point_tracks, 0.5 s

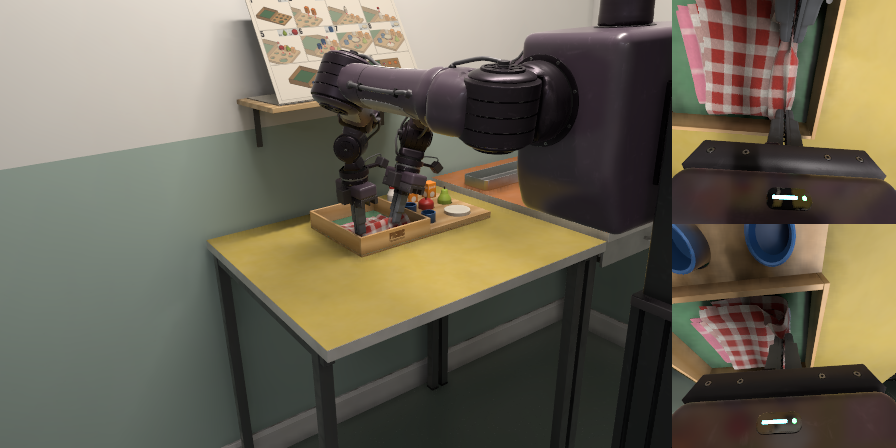R 148 -16 1389, -22 96 18, 52 28 -81, 3. L 59 11 1341, 12 91 39, 52 28 -81, 2. Base. Camera 539, -6 -93 -35
0: (405.8, 170.1, 1.367)
1: (391.3, 215.5, 1.398)
2: (396.7, 217.9, 1.380)
10: (354.0, 180.7, 1.294)
11: (361.6, 228.6, 1.332)
12: (356.7, 226.1, 1.350)
base: (0.000, 0.000, 0.000)

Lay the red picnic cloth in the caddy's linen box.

0: (406.7, 170.4, 1.365)
1: (390.5, 215.1, 1.401)
2: (399.3, 219.0, 1.372)
10: (354.7, 181.0, 1.291)
11: (364.5, 230.1, 1.322)
12: (355.4, 225.4, 1.354)
